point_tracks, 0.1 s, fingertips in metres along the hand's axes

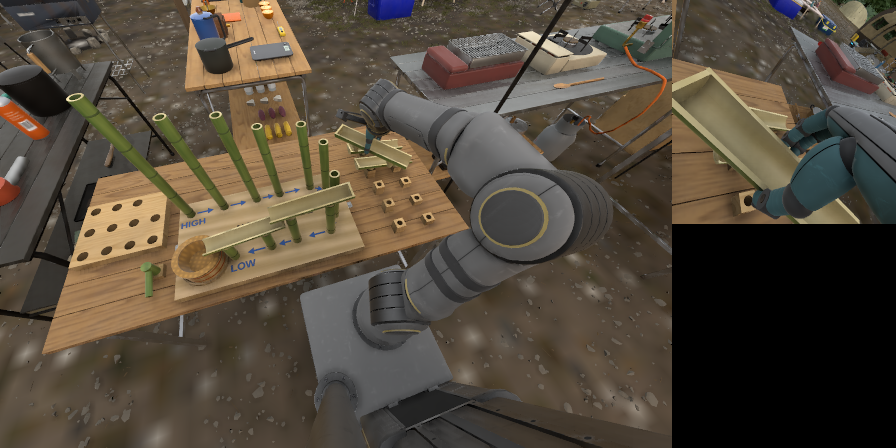R 99 -225 635, -12 46 88, 46 -76 46, 40, tips 12 12 104, 18 65 106, 3 66 105. Base. Head -17 59. Camera 653, 0 -52 -85
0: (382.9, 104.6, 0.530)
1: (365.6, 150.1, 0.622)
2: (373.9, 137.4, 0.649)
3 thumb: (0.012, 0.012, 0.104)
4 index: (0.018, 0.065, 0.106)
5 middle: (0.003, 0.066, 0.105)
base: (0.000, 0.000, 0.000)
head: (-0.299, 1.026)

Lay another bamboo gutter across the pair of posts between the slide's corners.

0: (370.1, 94.5, 0.496)
1: (354.3, 141.3, 0.594)
2: (364.2, 132.6, 0.612)
3 thumb: (0.014, 0.029, 0.101)
4 index: (0.017, 0.054, 0.103)
5 middle: (0.003, 0.059, 0.103)
head: (-0.296, 1.027)
